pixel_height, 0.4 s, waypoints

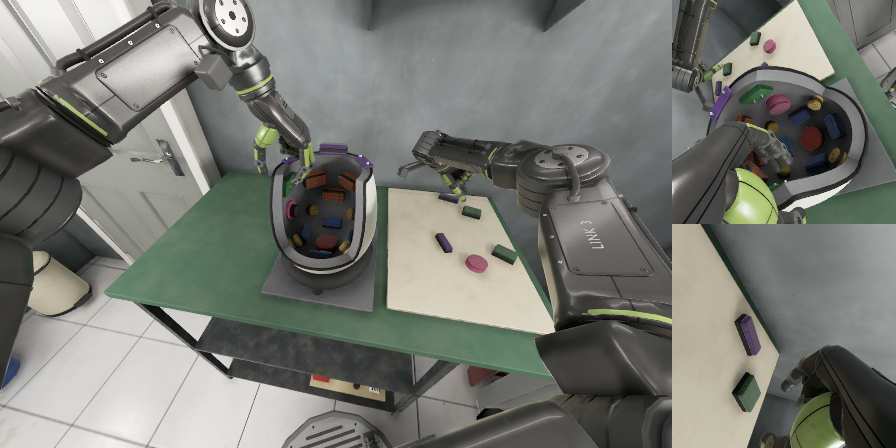R 394 402 576, 60 70 -38, 47 7 88, 31, tips 15 15 124, 15 79 126, 7 44 74, -10 40 66, -21 39 60. L -108 223 386, -33 94 6, -94 -32 -8, 45, tips 15 -17 124, 23 -76 125, 7 -77 125, -10 -40 66, -21 -39 60. Base. Camera 501, 0 68 73, 100 0 0

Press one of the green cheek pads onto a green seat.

R472200060504501488499t500500500m500500500r500500500l500500500 L282159291504531484501t501500500r500500499l500500500 B500500500
